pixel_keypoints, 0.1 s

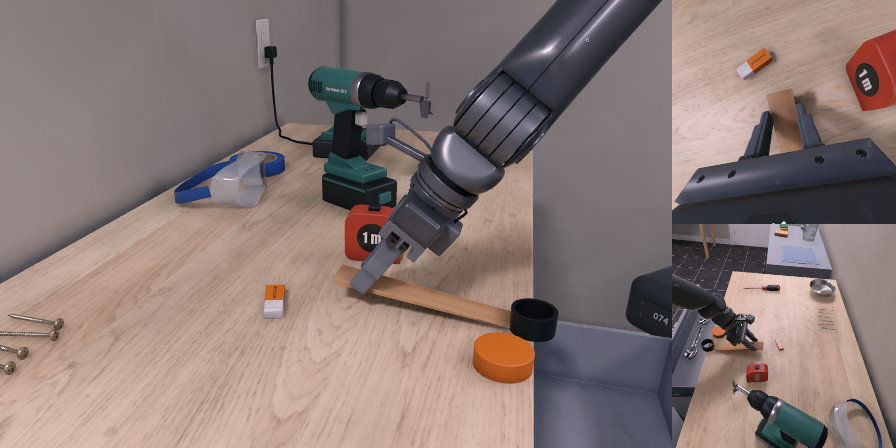R 37 56 666, -54 69 47, 31 -36 88, 35. Camera 1244, -1 -93 -38

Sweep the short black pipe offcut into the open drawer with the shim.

R608460490538586497547561484
